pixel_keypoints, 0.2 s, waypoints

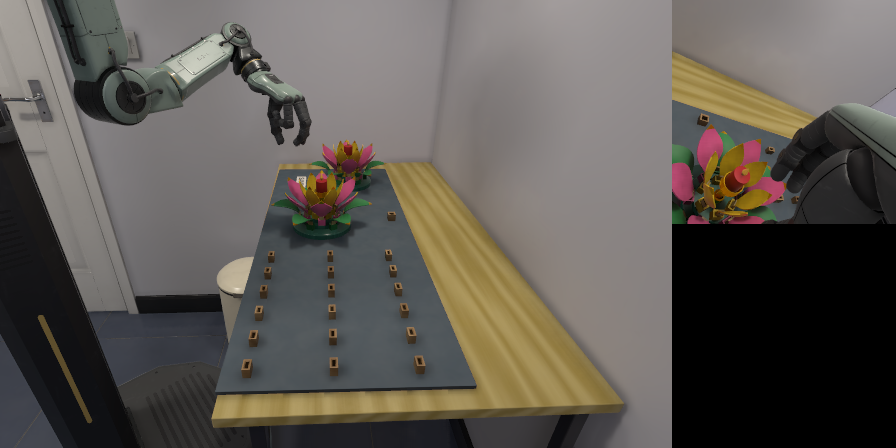R -117 -219 964, 6 93 36, 87 12 -47, 39, tips 19 27 149, 31 85 150, 8 85 150, -13 49 79. Base. Camera 509, 0 -88 -47

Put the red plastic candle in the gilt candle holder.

R445291499441365498459366498t500500500i500499500m500499500r500500499 B500500500
